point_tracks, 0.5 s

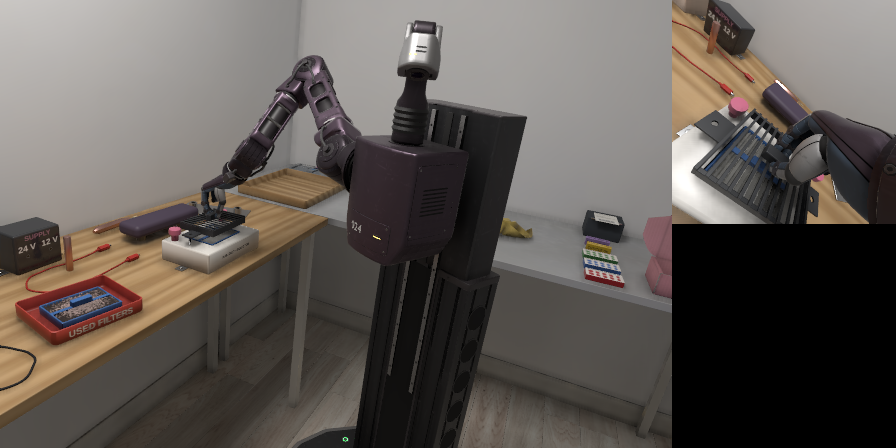R -322 -27 1242, -12 93 34, -90 -25 35, 9, tips 13 26 104, 20 47 106, 5 47 105, -8 35 47, -18 35 43. Base. Camera 543, 11 -93 -34
0: (213.5, 168.1, 1.201)
1: (216.4, 214.0, 1.237)
2: (207.4, 211.3, 1.247)
3: (0.013, 0.026, 0.104)
4: (0.020, 0.047, 0.106)
5: (0.005, 0.047, 0.105)
6: (-0.008, 0.035, 0.047)
7: (-0.018, 0.035, 0.043)
base: (0.000, 0.000, 0.000)

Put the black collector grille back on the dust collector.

0: (213.9, 174.7, 1.207)
1: (214.4, 219.6, 1.245)
2: (208.3, 217.6, 1.252)
3: (0.014, 0.044, 0.098)
4: (0.018, 0.037, 0.102)
5: (0.004, 0.039, 0.101)
6: (-0.009, 0.035, 0.047)
